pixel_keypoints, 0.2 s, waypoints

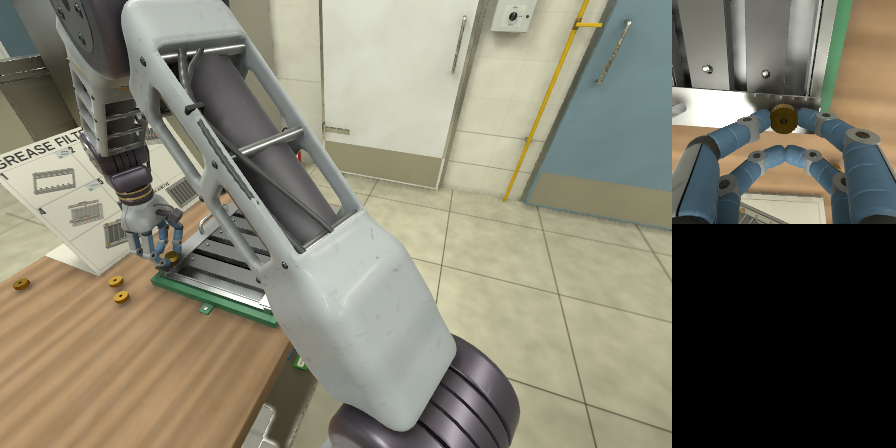R -390 66 691, 0 79 62, -26 59 -76, 19, tips 18 -17 146, 18 18 146, -18 6 141, -18 -5 141. Base. Camera 535, 0 -79 -62

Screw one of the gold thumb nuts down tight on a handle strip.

R312473511337534497327541521t501509496i500487495m500501501r500500500 B500500500
